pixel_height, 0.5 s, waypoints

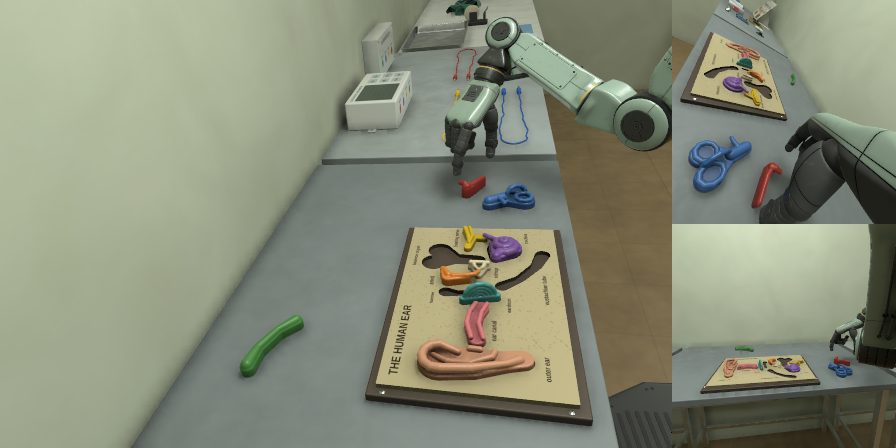R 237 502 1065, -1 100 -1, -79 -2 -61, 62, tips 19 1 149, 19 111 150, 8 52 89, -13 48 80. Camera 583, -7 50 86, 99 14 0

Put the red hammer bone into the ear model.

R473165065500493500501t500500500i500500500m500500499r500500500
